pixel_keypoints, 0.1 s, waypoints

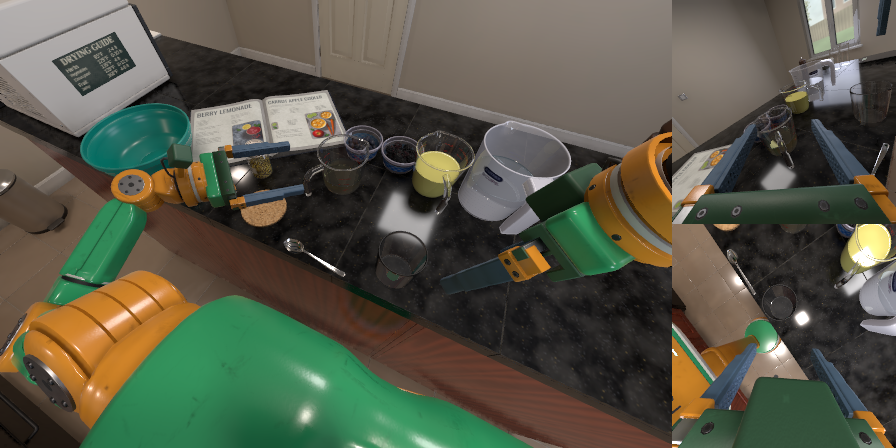R 164 49 279, -13 39 91, 91 -33 27, 80. L -82 -100 449, 92 -23 31, 32 90 -28, 80. Camera 459, 0 -53 -85

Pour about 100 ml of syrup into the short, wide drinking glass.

R764502502610589501679541500 L387471557463456549437408576
